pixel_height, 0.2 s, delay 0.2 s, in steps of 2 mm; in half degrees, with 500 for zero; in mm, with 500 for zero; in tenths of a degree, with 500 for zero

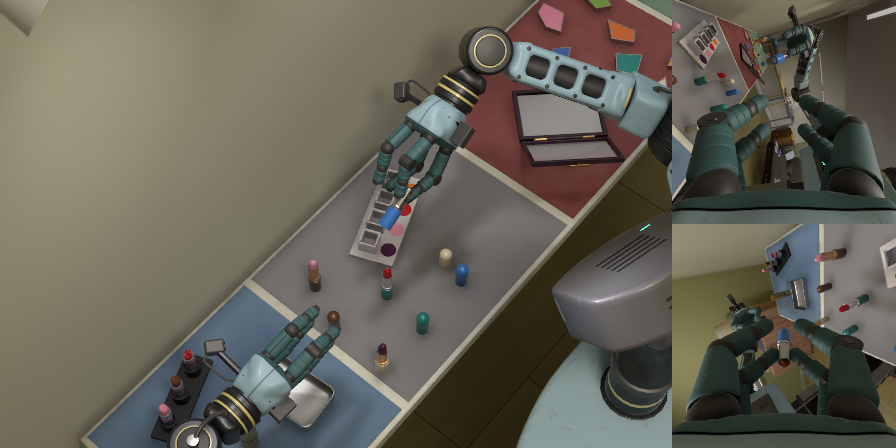R 37 1271 860, -56 52 -64, 47 84 27, 20, tips 19 -18 131, 19 18 131, -19 13 130, -19 -13 130. L -71 1287 646, 68 0 74, 19 -97 -18, 31, tips 19 24 131, 19 -24 131, -19 -24 131, -19 24 131. Base. Camera 2288, -3 85 53, 100 4 0

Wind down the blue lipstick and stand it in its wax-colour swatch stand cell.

R389154495583436512501t500500500i500500500m500485493r500515493 L319336493432500426500t500499500i500500500m500500500r500500500 B500500500
